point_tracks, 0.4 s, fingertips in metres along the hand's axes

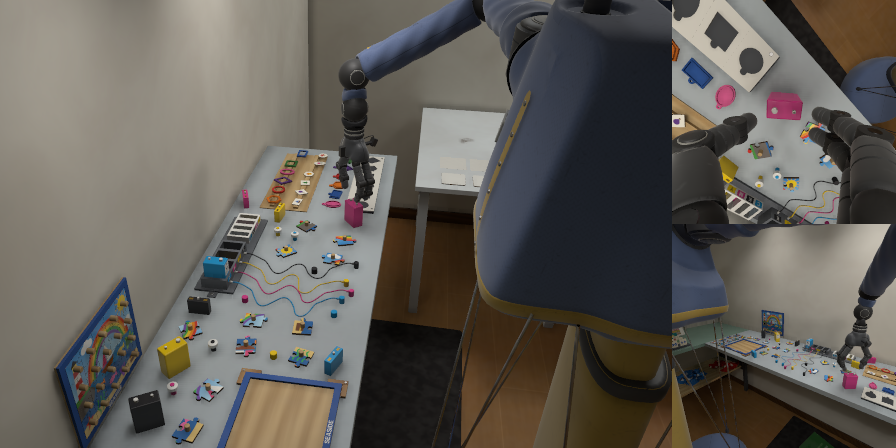R 53 -108 1904, 0 85 52, 51 45 -73, 71, tips 0 -48 177, 15 46 178, -15 46 178. Base. Camera 1842, 1 -85 -53
0: (352.8, 152.7, 1.842)
1: (344.4, 182.2, 1.937)
2: (360.1, 194.1, 1.871)
3 thumb: (0.000, -0.048, 0.177)
4 index: (0.015, 0.046, 0.178)
5 middle: (-0.015, 0.046, 0.178)
base: (0.000, 0.000, 0.000)

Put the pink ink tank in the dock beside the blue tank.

0: (353.0, 154.7, 1.846)
1: (344.7, 183.9, 1.943)
2: (360.4, 196.1, 1.876)
base: (0.000, 0.000, -0.001)
